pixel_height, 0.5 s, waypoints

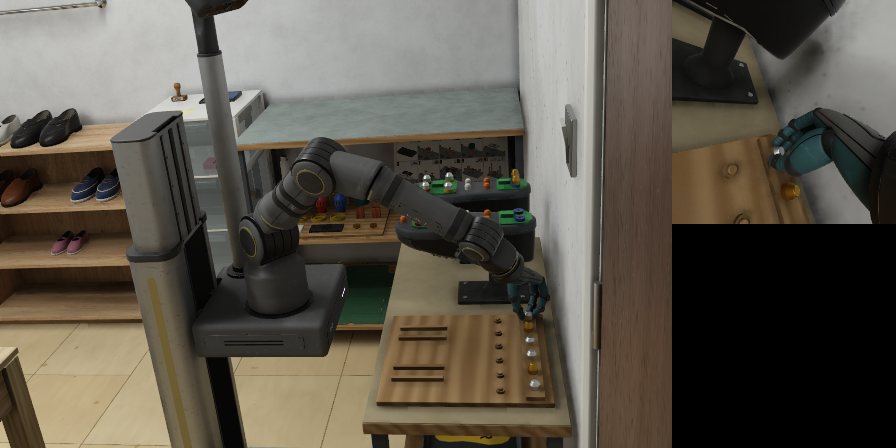R 282 760 1322, 0 100 0, 90 0 43, 12, tips 13 28 104, 20 51 105, 5 53 104. Base. Camera 790, -4 38 92, 99 11 0

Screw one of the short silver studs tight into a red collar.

R493225191500449500488t501508498i499496498m500498499 B500500500
